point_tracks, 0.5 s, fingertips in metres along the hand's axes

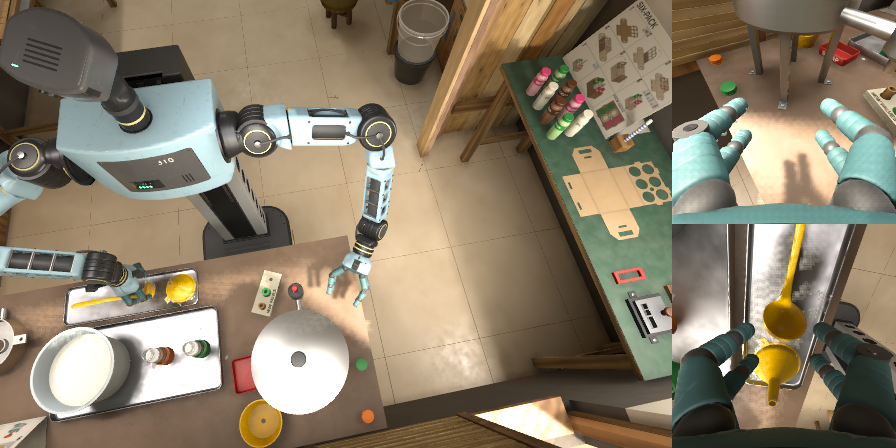R -594 192 1101, -5 38 93, -35 -87 34, 56, tips 19 -36 131, 19 36 131, -19 36 131, -19 -36 131. L 24 211 1084, -38 92 11, -91 -39 13, 70, tips 19 43 131, 19 -43 131, -19 -43 131, -19 43 131. Base. Camera 1192, 0 -36 -93
0: (119.1, 276.9, 0.989)
1: (141.2, 298.1, 1.088)
2: (137.0, 274.8, 1.113)
3 thumb: (0.019, -0.036, 0.131)
4 index: (0.019, 0.036, 0.131)
5 middle: (-0.019, 0.036, 0.131)
6 ring: (-0.019, -0.036, 0.131)
10: (358.6, 257.2, 1.070)
11: (329.5, 287.5, 1.090)
12: (356.9, 300.0, 1.078)
13 thumb: (0.019, 0.043, 0.131)
14 index: (0.019, -0.043, 0.131)
15 middle: (-0.019, -0.043, 0.131)
16 ring: (-0.019, 0.043, 0.131)
base: (0.000, 0.000, 0.000)

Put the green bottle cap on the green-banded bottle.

0: (119.1, 277.0, 0.989)
1: (141.3, 298.1, 1.088)
2: (137.0, 274.9, 1.113)
4 index: (0.019, 0.036, 0.130)
10: (365.1, 304.4, 1.024)
11: (345.0, 338.7, 1.063)
12: (375.6, 342.2, 1.060)
